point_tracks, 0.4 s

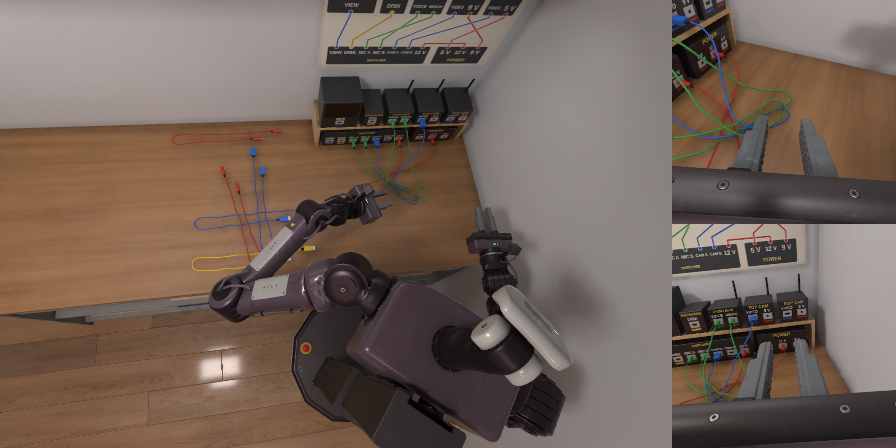R 422 -34 1015, -3 -92 40, 99 2 12, 20. L 157 -79 1099, 76 -21 61, 41 89 -21, 29. Base. Camera 1149, 12 -32 -94
0: (490.4, 250.7, 0.967)
1: (475.2, 210.9, 1.012)
2: (488.4, 211.3, 1.017)
10: (357.7, 204.5, 1.026)
11: (389.0, 204.5, 1.094)
12: (382.1, 190.9, 1.104)
base: (0.000, 0.000, 0.000)

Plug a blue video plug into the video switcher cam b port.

0: (490.4, 250.7, 0.967)
1: (475.2, 210.9, 1.013)
2: (488.5, 211.3, 1.017)
10: (326.2, 199.5, 1.033)
11: (357.2, 204.9, 1.109)
12: (351.9, 191.1, 1.120)
